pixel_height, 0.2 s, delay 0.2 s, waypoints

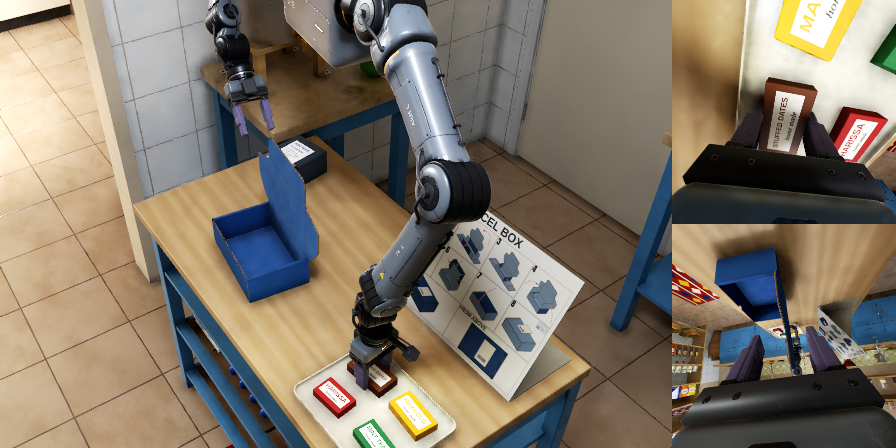R -198 1018 1546, 29 71 -64, 90 3 44, 60. L 75 1264 980, 0 100 0, -75 0 -67, 54. Base. Camera 1282, 0 65 76, 100 0 0

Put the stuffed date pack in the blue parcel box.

R256127263 L372364046500500500490 B500500500
